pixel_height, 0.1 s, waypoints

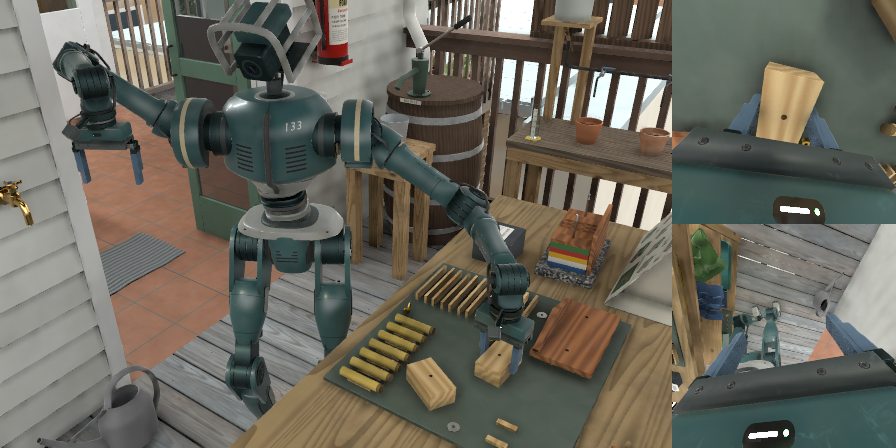R -500 520 1201, 0 100 0, -99 0 11, 110. L 328 883 1003, 0 100 1, -74 -1 67, 60. Base. Camera 920, -1 47 88, 100 3 0

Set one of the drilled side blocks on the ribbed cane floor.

R112176401 L498359038500500500489 B500500500
